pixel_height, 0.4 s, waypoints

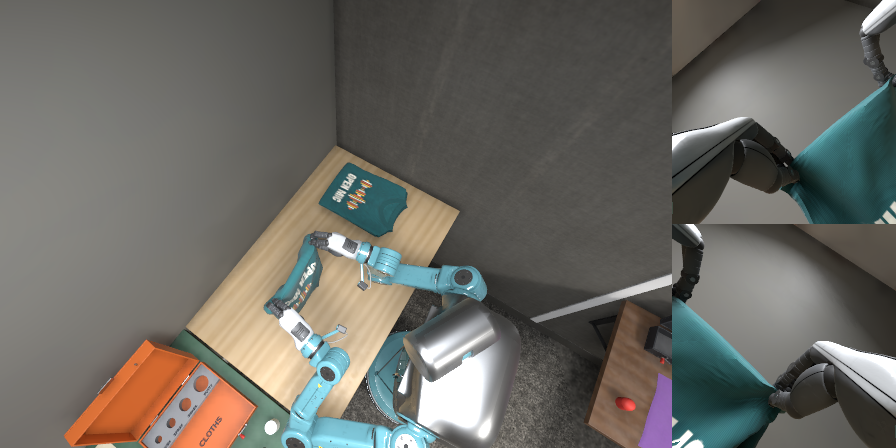R -79 920 368, -79 53 31, -49 -85 20, 0, tips 17 37 124, 21 52 126, 6 52 126. L -181 919 182, -65 53 54, 41 85 -34, 1, tips 16 -38 125, 22 -55 126, 4 -53 126. Base. Camera 1385, -2 91 42, 100 2 0

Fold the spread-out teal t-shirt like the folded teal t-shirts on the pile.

R314241466500500500500t504540477i497470483m499485491 L275304466500500500499t505459476i496530483m501515491 B489499496
